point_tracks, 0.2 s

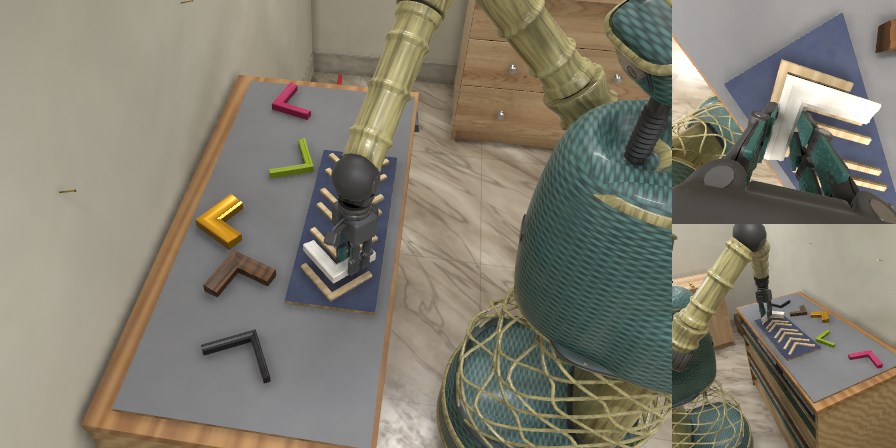R 35 70 1311, 0 67 74, -59 -60 54, 27. Base. Camera 1102, 0 -67 -74
0: (353.3, 217.7, 1.222)
1: (358.9, 264.2, 1.298)
2: (345.2, 249.8, 1.324)
base: (0.000, 0.000, 0.000)

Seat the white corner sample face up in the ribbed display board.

0: (352.7, 223.0, 1.229)
1: (354.1, 265.1, 1.312)
2: (348.2, 258.8, 1.324)
